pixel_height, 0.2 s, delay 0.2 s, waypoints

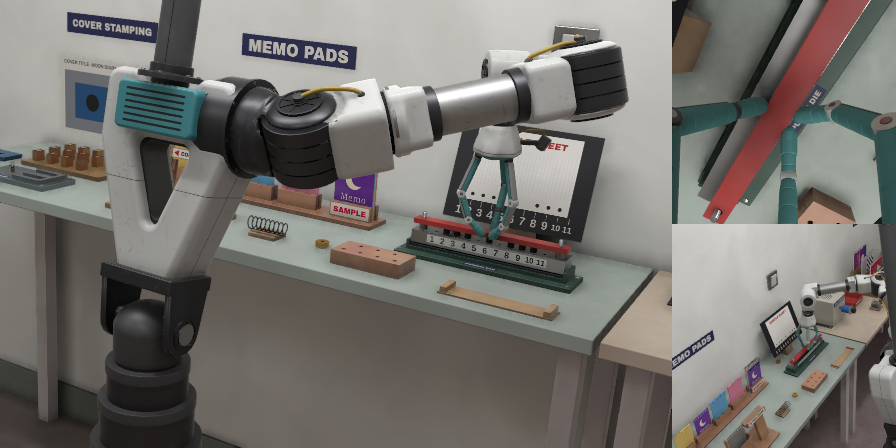R 312 460 1634, 3 100 5, -49 6 -87, 21, tips 0 -23 199, 9 11 197, -9 10 197. Base. Camera 530, 2 27 96, 100 -7 0

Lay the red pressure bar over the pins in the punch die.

R488231070499500500505t500497500i502501500m497502500 B500501500
